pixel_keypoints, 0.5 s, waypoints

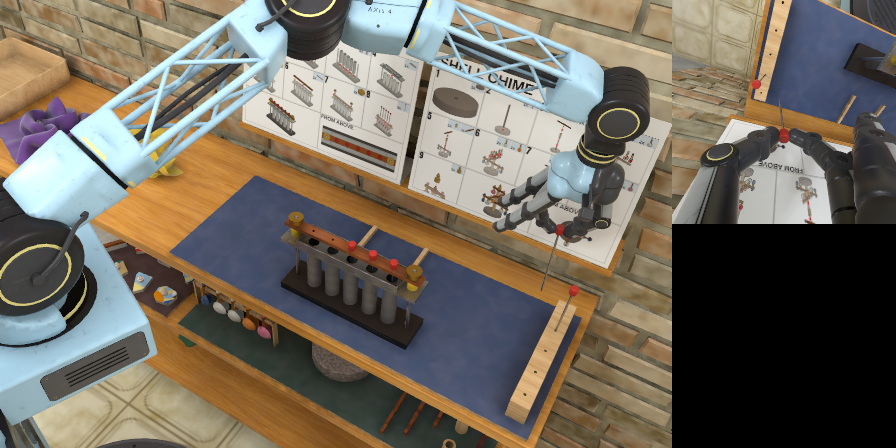R 396 4 1146, -2 63 78, -95 -25 17, 8, tips 0 -17 175, 30 103 174, 0 15 178, -30 103 174. Camera 1078, 1 -72 -70

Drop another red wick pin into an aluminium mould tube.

R635377497625452499614453492t500521490i500507495m500467482r500506496
